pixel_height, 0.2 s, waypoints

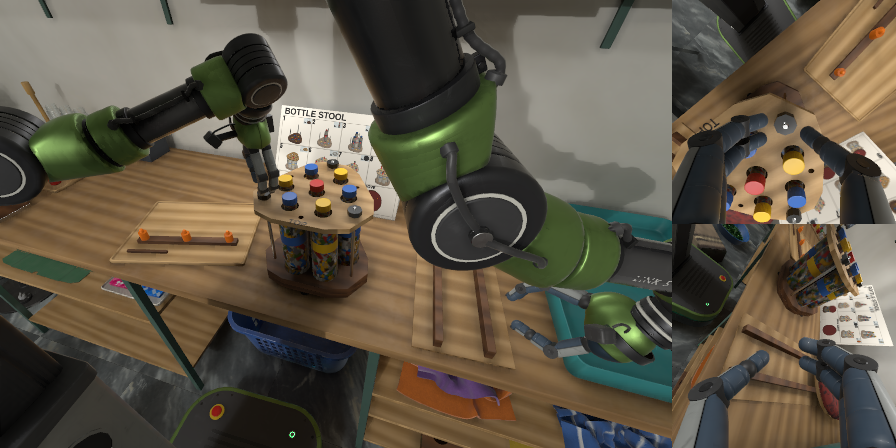R 302 426 290, -62 54 58, -3 -75 66, 32, tips 0 -25 145, 12 24 147, -12 24 147. L -154 340 542, 1 100 0, -54 0 84, 35, tips 0 27 146, 12 -26 146, -12 -26 146. Base. Camera 604, 0 64 77, 100 0 0

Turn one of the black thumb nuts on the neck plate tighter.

R520310178500500500499t500500500i500500500m500500500 L260181263500500500501t500500500i500500500m500500500 B500500500
